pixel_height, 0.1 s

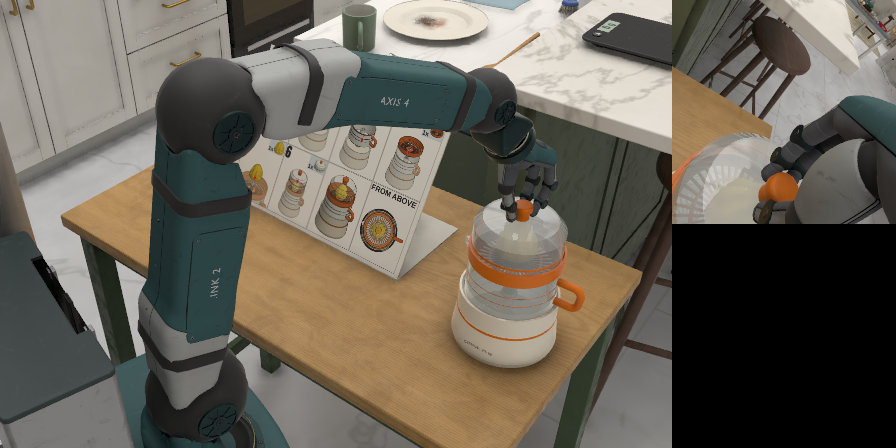R 256 640 903, 0 100 -1, 82 1 57, 15, tips 15 30 124, 24 58 125, 6 62 125. Base. Camera 879, 0 59 80, 100 1 0

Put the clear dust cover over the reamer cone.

R520207239500500500504t500497500i500503500m500503500 B500500500
